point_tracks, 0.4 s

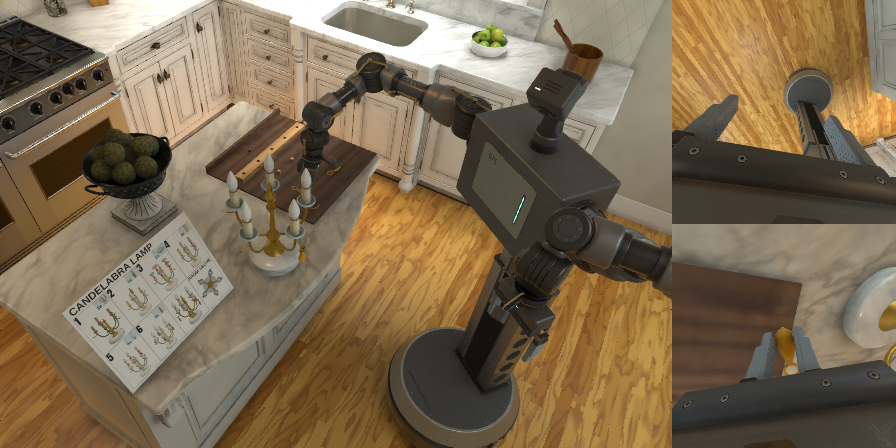R -100 -116 1812, -15 81 57, -13 55 -82, 25. L 356 219 1051, -4 69 73, -38 -68 63, 110. Base. Camera 1341, 4 -69 -73
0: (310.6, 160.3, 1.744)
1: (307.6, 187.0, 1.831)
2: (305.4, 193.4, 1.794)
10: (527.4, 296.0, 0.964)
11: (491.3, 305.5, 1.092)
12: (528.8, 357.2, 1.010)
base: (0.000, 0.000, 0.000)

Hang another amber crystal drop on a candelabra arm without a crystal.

0: (337.4, 165.9, 1.698)
1: (319.0, 192.1, 1.761)
2: (321.0, 197.7, 1.730)
10: (527.2, 296.7, 0.963)
11: (491.1, 306.1, 1.091)
12: (528.7, 358.0, 1.009)
base: (0.000, 0.000, 0.001)
